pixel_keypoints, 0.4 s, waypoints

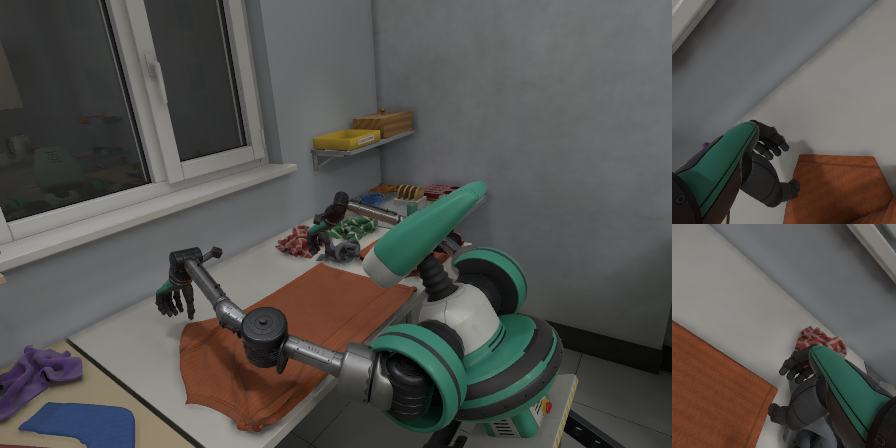R -57 103 1466, 10 93 35, -78 -14 60, 44, tips 15 17 124, 21 76 125, 4 77 125, -13 78 121, -28 79 109. L -431 250 1166, 9 94 34, 78 14 -60, 45, tips 15 -17 124, 21 -76 125, 4 -77 125, -13 -77 122, -28 -79 109. Base. Camera 1442, -9 -93 -35

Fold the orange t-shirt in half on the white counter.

R482514508494563505479557510t500500500i500500500m500500500r500500500l500500500 L348594517364654515350643519t500500500i500500500m500500500r500499500l500500500
